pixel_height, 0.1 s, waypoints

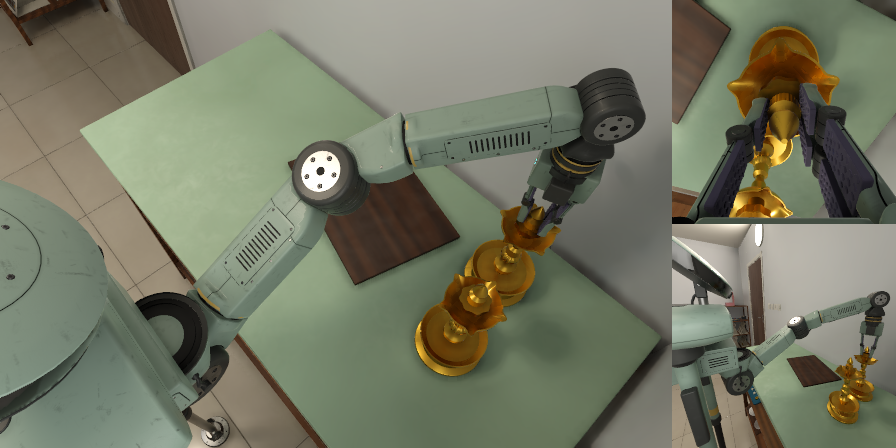R 327 659 419, 0 100 0, 89 0 -45, 25. Base. Camera 901, -1 85 52, 100 1 0

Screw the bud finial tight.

R535215243500555500475 B499500500
